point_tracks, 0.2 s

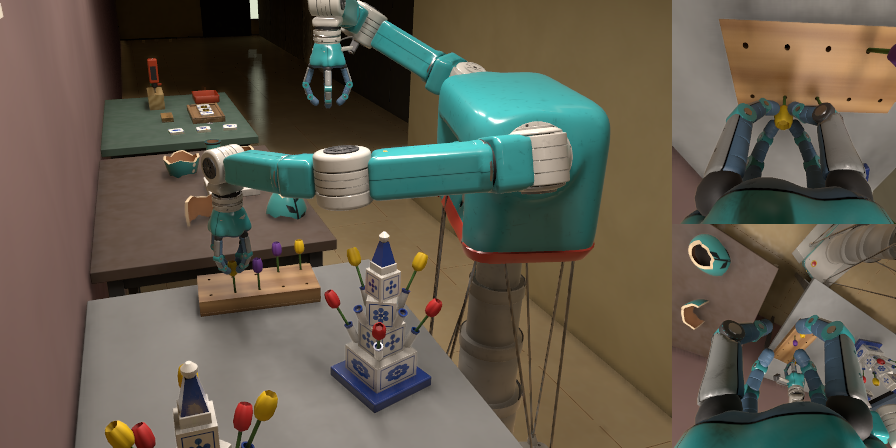R -19 -281 1413, 0 91 41, 4 41 -91, 39, tips 0 -26 123, 26 0 123, 0 27 123, -26 0 123. L -210 83 1269, 0 92 39, 49 -35 80, 18, tips 0 15 124, 16 0 124, 0 -16 124, -16 0 124. Base. Camera 679, 0 -92 -40
0: (326.3, 44.2, 1.365)
1: (326.3, 96.0, 1.440)
2: (327.1, 101.8, 1.386)
3: (0.000, -0.026, 0.123)
4: (0.026, 0.000, 0.123)
5: (0.000, 0.027, 0.123)
6: (-0.026, 0.000, 0.123)
10: (227.3, 209.0, 1.222)
11: (237.2, 260.2, 1.284)
12: (225.7, 267.6, 1.254)
13: (0.000, 0.015, 0.124)
14: (0.016, 0.000, 0.124)
15: (0.000, -0.016, 0.124)
16: (-0.016, 0.000, 0.124)
base: (0.000, 0.000, 0.000)

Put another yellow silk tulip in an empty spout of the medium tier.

0: (326.2, 44.2, 1.365)
1: (326.3, 96.0, 1.440)
2: (327.1, 101.9, 1.386)
10: (227.3, 209.2, 1.222)
11: (234.9, 261.9, 1.278)
12: (228.1, 266.2, 1.261)
13: (0.000, 0.012, 0.122)
14: (0.011, 0.000, 0.121)
15: (0.000, -0.011, 0.121)
16: (-0.011, 0.000, 0.121)
